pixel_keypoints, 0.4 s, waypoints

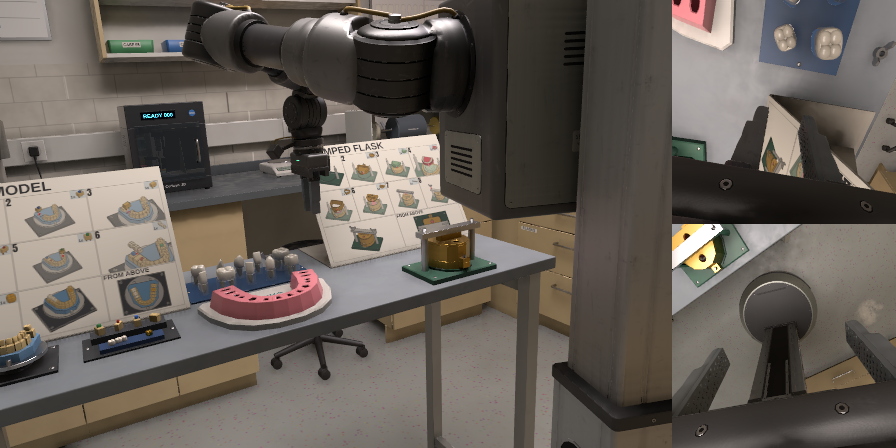R 406 -217 930, 6 97 24, 99 -10 14, 110. L -54 -38 1134, 6 97 24, -42 -19 89, 30. Base. Camera 380, -6 -97 -24

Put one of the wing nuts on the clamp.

R722220500 L435397554437470552443476554 B500500500
